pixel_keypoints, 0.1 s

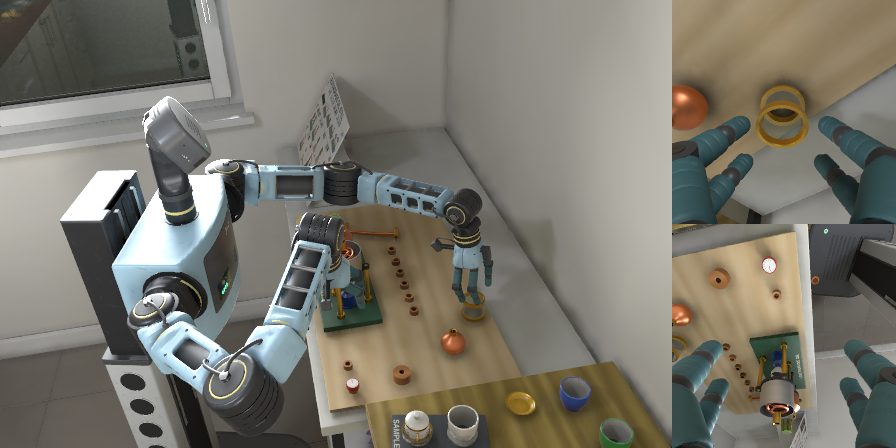R -8 143 1286, 7 57 82, -100 5 5, 99, tips 19 -58 131, 19 57 131, -19 58 131, -19 -58 131. L 325 152 1520, 22 85 48, 51 -52 68, 55, tips 19 36 132, 19 -35 131, -19 -35 131, -19 35 131. Base. Camera 1110, -8 -82 -57

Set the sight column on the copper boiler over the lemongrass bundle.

R490559500524604500466608500t500501500i500500500m500499500r500501500 L630538504643586505630616502t500500500i500500500m500500500r500500500 B500500500
